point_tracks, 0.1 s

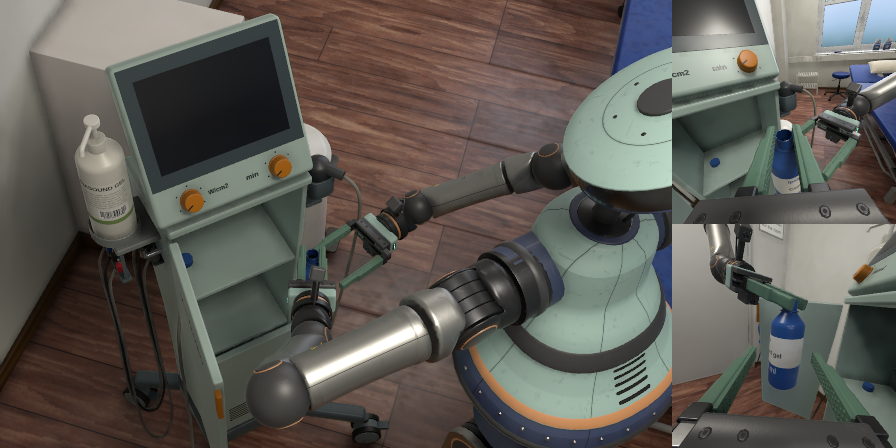R -12 82 1775, -76 51 -40, -65 -63 44, 80. L -43 52 1703, -1 -61 79, 100 3 3, 23. Camera 2414, 5 -60 -80
0: (376.1, 234.1, 1.824)
1: (346.0, 283.6, 1.754)
2: (312.2, 249.6, 1.797)
10: (310.8, 296.1, 1.608)
11: (323.5, 252.1, 1.704)
12: (299.7, 251.5, 1.702)

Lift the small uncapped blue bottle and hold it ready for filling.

0: (366.9, 239.2, 1.813)
1: (336.1, 289.2, 1.743)
2: (302.4, 254.7, 1.787)
10: (310.9, 296.1, 1.608)
11: (322.8, 252.0, 1.703)
12: (300.5, 251.5, 1.702)
